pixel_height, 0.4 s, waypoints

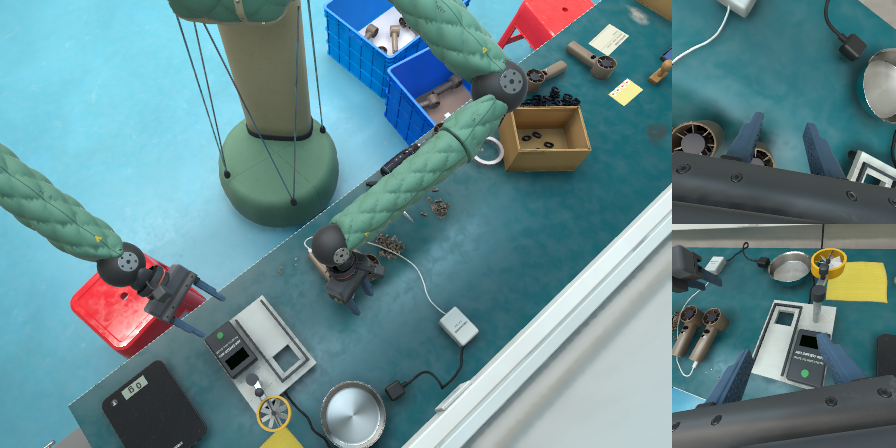R -280 1013 237, 69 64 -33, -42 -1 -91, 75. L 53 1111 292, 33 88 -34, -56 -11 -82, 48. Camera 1221, -1 91 41, 100 1 0

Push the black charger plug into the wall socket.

R206314208500500500500 L382333114503478511500
